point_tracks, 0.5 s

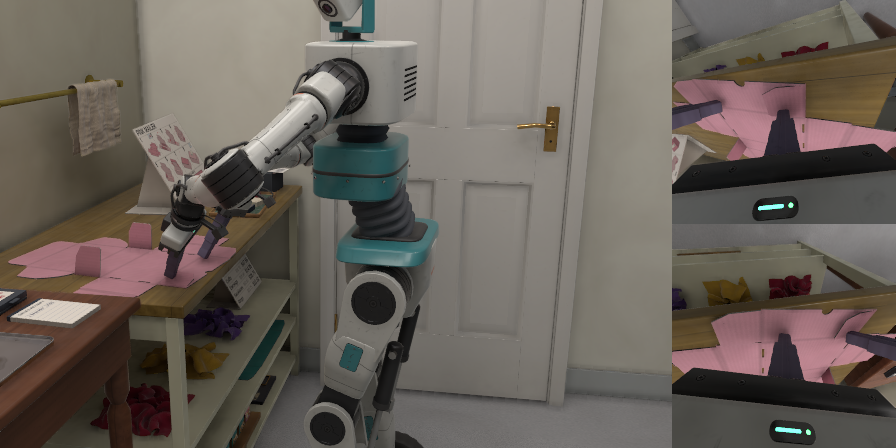R -329 71 1822, -49 86 12, -29 -3 -96, 0. L -381 110 1681, -33 70 64, -29 57 -77, 0. Base. Camera 577, 1 -96 -26
0: (226.0, 210.0, 1.808)
1: (205.2, 251.6, 1.832)
2: (201.5, 251.6, 1.812)
10: (180.3, 235.1, 1.605)
11: (167.9, 273.4, 1.674)
12: (171.9, 268.1, 1.689)
base: (0.000, 0.000, 0.000)

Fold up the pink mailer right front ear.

0: (236.3, 198.4, 1.871)
1: (220.7, 236.9, 1.918)
2: (217.2, 238.6, 1.900)
10: (181.0, 240.1, 1.608)
11: (169.5, 278.9, 1.676)
12: (173.4, 273.5, 1.692)
